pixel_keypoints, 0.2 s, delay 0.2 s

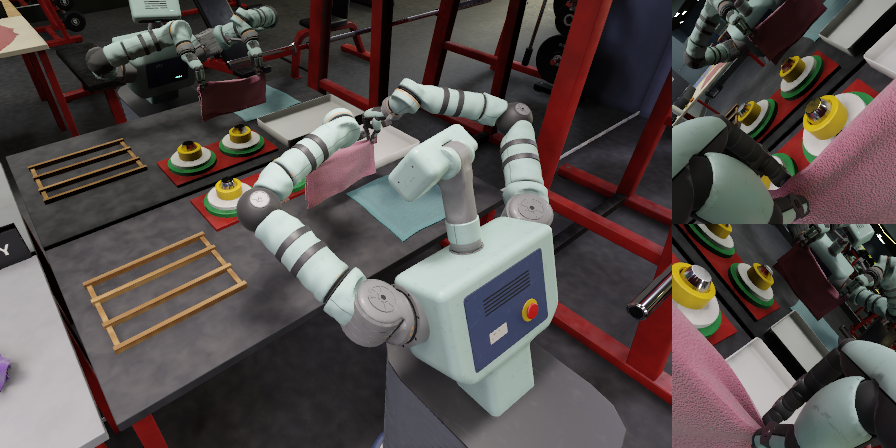R 98 -256 1366, -9 70 71, -69 -56 46, 0, tips 13 28 105, 14 41 105, 5 38 53. L -61 -157 1248, -9 70 71, 69 56 -46, 0, tips 13 -34 102, 14 -48 104, 5 -37 53. Base. Camera 840, -1 -78 -63

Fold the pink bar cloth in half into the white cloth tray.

R540315506537371505532366505t506542475i508465473m500500500 L481354506481413505476408505t505468480i507532479m500500500 B535409455
